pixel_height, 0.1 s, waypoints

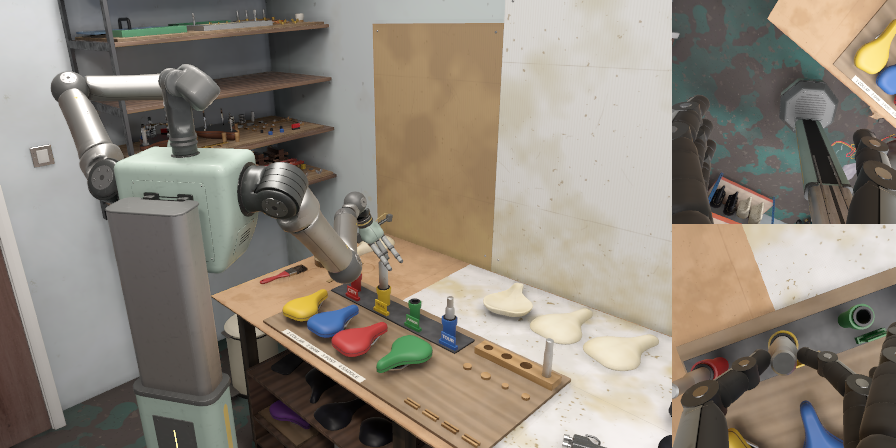R 120 851 1845, 38 92 14, 42 -4 -91, 23, tips 0 -21 144, 23 93 137, 0 20 146, -23 88 140. L -517 522 1824, 0 100 0, 96 0 -29, 126, tips 0 76 145, 23 -74 147, 0 -74 147, -23 -74 147. Base. Camera 1059, -2 36 93, 100 5 0

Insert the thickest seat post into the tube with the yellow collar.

R381254211501500501502t500499501i500507494m500501501r500514489 L186176537500500500500 B500500500
